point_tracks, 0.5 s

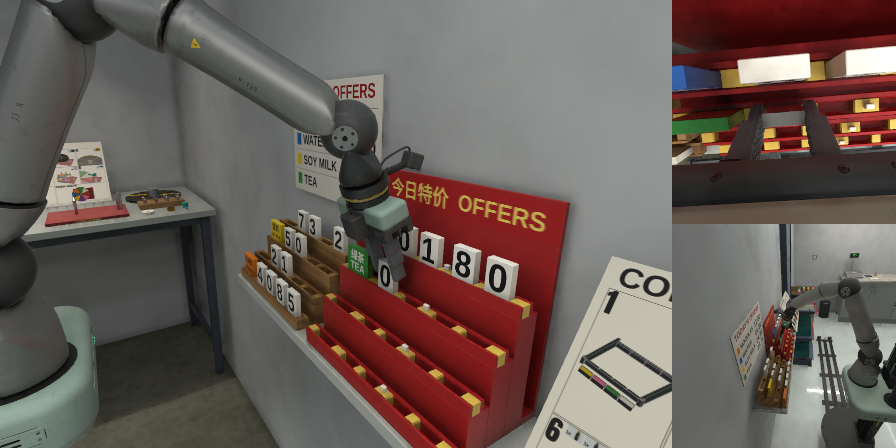R 81 67 623, 29 85 44, 53 24 -81, 35. Base. Camera 408, 0 -96 -28
0: (367.6, 198.3, 0.570)
1: (376.4, 260.7, 0.645)
2: (398.9, 272.2, 0.600)
base: (0.000, 0.000, 0.000)

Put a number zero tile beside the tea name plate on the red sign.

0: (367.5, 198.5, 0.570)
1: (373.4, 259.4, 0.651)
2: (402.2, 274.2, 0.594)
